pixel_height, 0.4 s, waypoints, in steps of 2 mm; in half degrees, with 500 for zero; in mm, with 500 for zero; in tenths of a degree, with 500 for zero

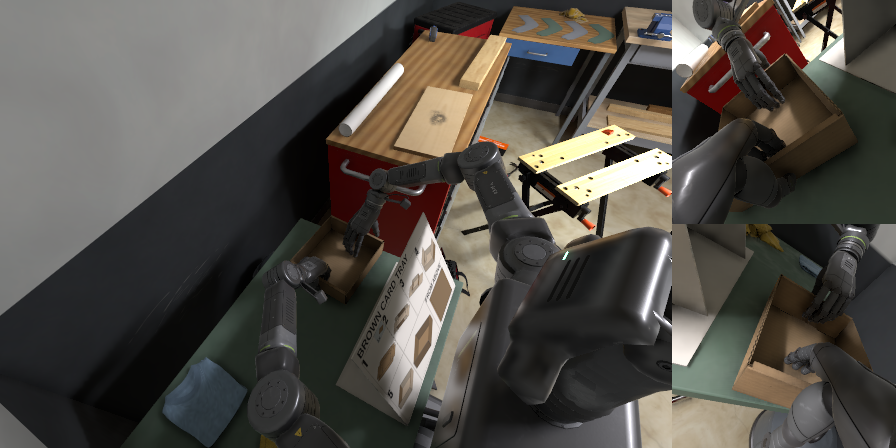R 79 874 654, 5 99 -10, -70 -4 -71, 96, tips 15 -12 123, 21 106 124, 4 106 125, -13 107 122, -28 105 102. L -71 862 493, 4 100 6, -55 7 -83, 18, tips 15 -38 123, 21 -70 125, 4 -71 125, -13 -71 121, -27 -69 109. Base. Camera 1689, -2 76 65, 100 2 0

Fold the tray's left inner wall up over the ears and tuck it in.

R366244404502500497500i499500500m500494502r500500500l500500500 L318283415506500496484t503471486i500516495m500508498r500504499l500500500 B500500500
